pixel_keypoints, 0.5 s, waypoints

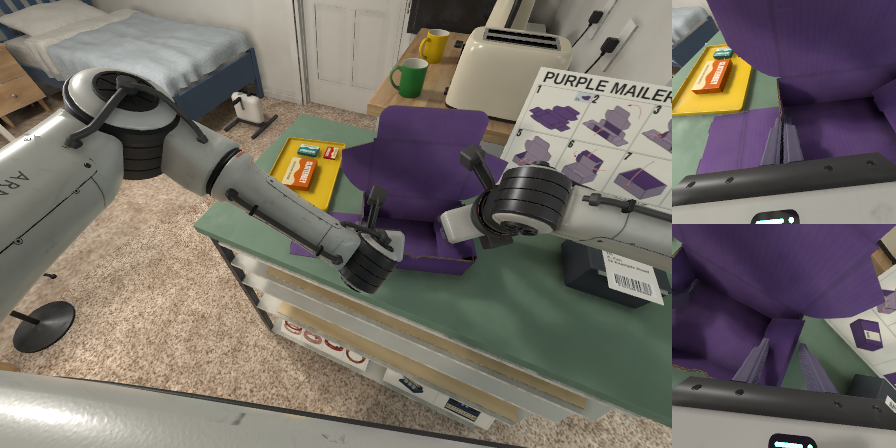R 252 10 542, 17 14 98, 95 -28 -13, 53. L 57 8 602, 6 -16 98, 100 7 -5, 2. Base. Head 8 52. Camera 497, 0 -62 -79

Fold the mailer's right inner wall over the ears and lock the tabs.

R649478538606512517638512527 L525526529526511525519510524 B500500500
